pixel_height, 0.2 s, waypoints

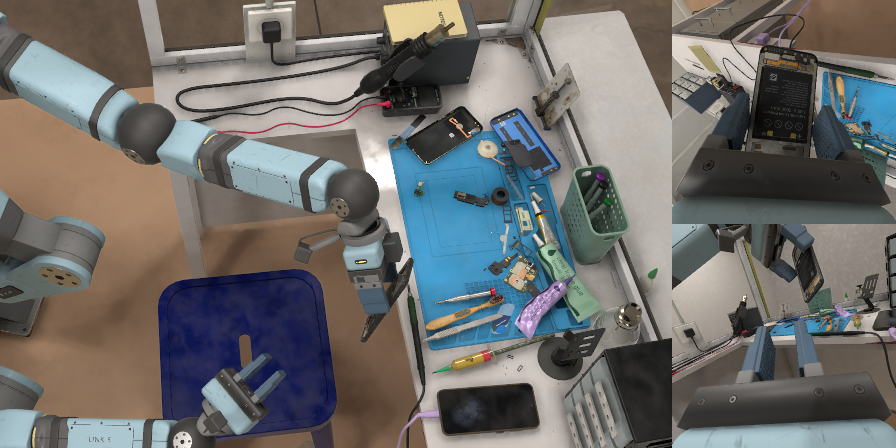R -42 1422 495, 71 -41 57, 66 12 -74, 25. L 129 1311 587, 29 81 -51, 24 46 86, 70. Camera 1518, 4 88 47, 100 -5 0

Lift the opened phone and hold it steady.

R281368105505503498500 L371297221512522486496
